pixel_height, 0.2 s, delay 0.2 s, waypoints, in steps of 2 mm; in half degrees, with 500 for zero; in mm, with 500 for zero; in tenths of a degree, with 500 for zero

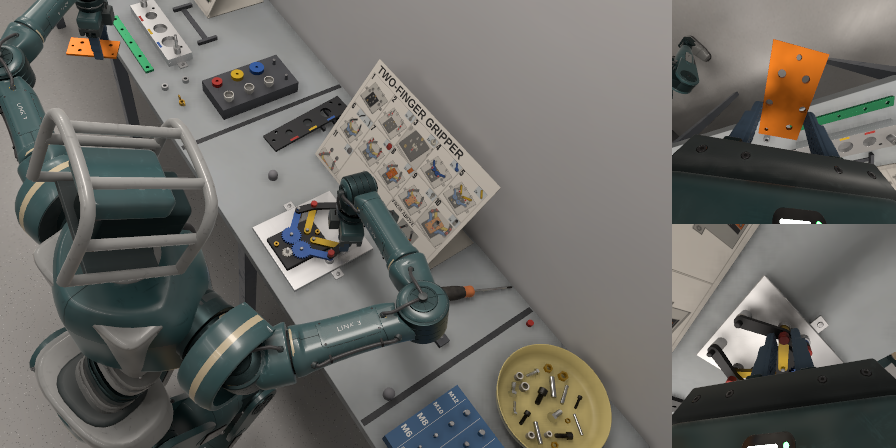R 165 1143 681, 0 100 0, 6 1 -100, 21. L -455 1075 1165, 0 100 0, -3 0 100, 58. Base. Camera 1995, 11 84 53, 99 -13 0

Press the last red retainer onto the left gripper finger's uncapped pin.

R347237437500500499500 L100044460500499499490 B500500500
